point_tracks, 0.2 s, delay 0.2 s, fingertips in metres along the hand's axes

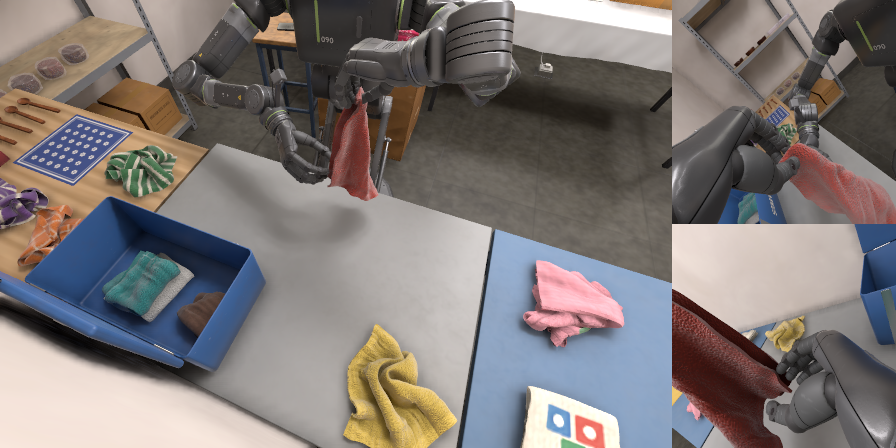R -23 -137 715, 90 41 14, -29 81 -51, 34, tips 15 22 125, 21 71 125, 4 72 126, -12 72 122, -27 74 109. L 42 -217 538, -26 33 91, 73 68 -4, 0, tips 23 -43 122, 20 -61 126, 4 -55 124, -12 -52 121, -28 -55 109. Base. Camera 1514, 0 -54 -84
0: (276.3, 139.3, 0.698)
1: (328.6, 154.8, 0.729)
2: (321.3, 171.6, 0.701)
3 thumb: (0.015, 0.022, 0.125)
4 index: (0.021, 0.071, 0.125)
5 middle: (0.004, 0.072, 0.126)
6 ring: (-0.012, 0.072, 0.122)
7 little: (-0.027, 0.074, 0.109)
10: (388.4, 35.8, 0.429)
11: (363.6, 100.6, 0.538)
12: (355.0, 92.8, 0.538)
13 thumb: (0.023, -0.043, 0.122)
14 index: (0.020, -0.061, 0.126)
15 middle: (0.004, -0.055, 0.124)
16 ring: (-0.012, -0.052, 0.121)
17 little: (-0.028, -0.055, 0.109)
base: (0.000, 0.000, 0.000)

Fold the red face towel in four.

0: (287.0, 144.5, 0.702)
1: (338.6, 159.7, 0.733)
2: (331.7, 176.6, 0.705)
4 index: (0.021, 0.071, 0.126)
10: (388.7, 35.8, 0.429)
11: (363.8, 100.6, 0.537)
12: (355.3, 92.8, 0.538)
13 thumb: (0.017, -0.055, 0.117)
14 index: (0.020, -0.048, 0.122)
15 middle: (0.004, -0.053, 0.123)
